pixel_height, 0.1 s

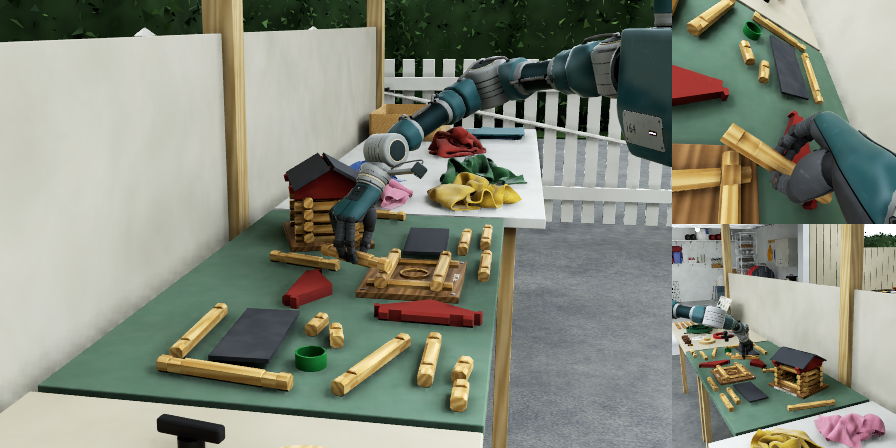R 38 448 1620, -1 100 0, -68 0 -73, 17, tips 15 31 124, 23 63 125, 6 63 125, -10 42 56, -22 42 51. Base. Camera 524, 0 23 97, 100 1 0

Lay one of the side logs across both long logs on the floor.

R383253079499463499485t502519494i499490497m499490496r500500500l501499500
